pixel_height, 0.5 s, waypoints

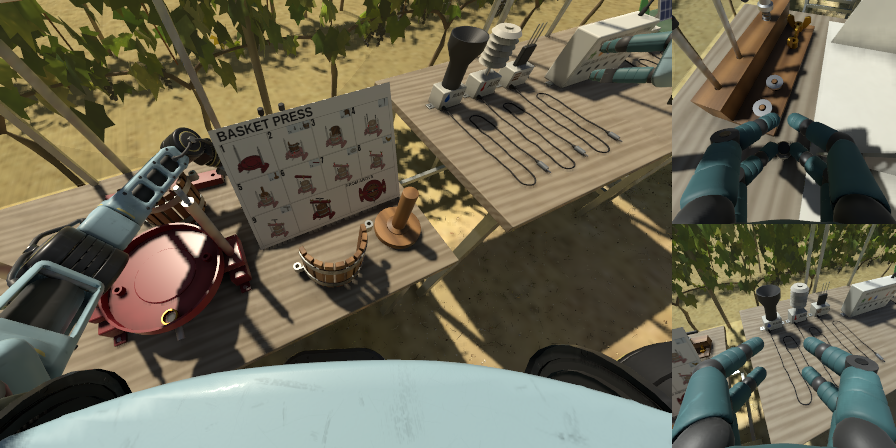R 445 206 420, -4 47 88, 100 0 5, 40, tips 19 -28 131, 19 28 131, -19 28 131, -19 -28 131. L -214 546 528, 56 71 44, 62 -1 -78, 7, tips 19 11 131, 19 -12 131, -19 -14 132, -19 14 132. Base. Camera 602, 0 86 52, 100 0 0

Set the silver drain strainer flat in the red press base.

R622060396t500500499i500500500m500500500r500500500 L262165056500500500493t500487495i500517493m500518492r500482492 B500500500
